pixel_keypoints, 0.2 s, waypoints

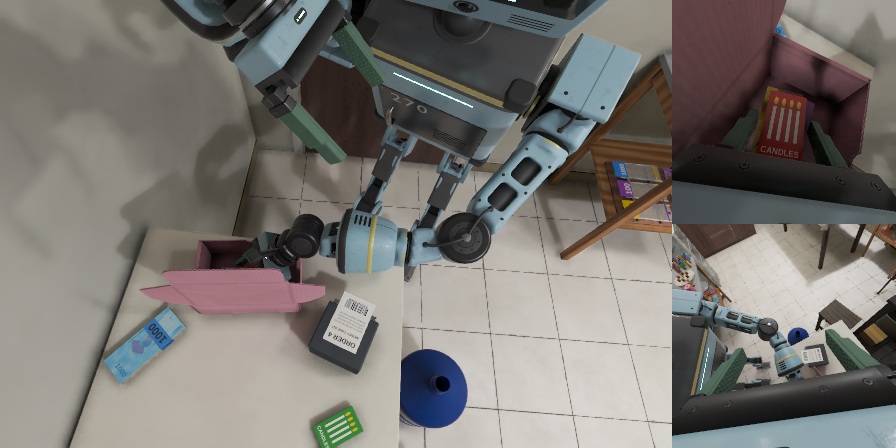R 19 -122 417, 63 58 52, -39 82 -42, 110. L -211 124 904, -72 48 51, -29 -87 41, 69. Base. Camera 921, 2 -44 -90

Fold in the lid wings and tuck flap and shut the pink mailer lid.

R431197518525297494493382537 L441541488
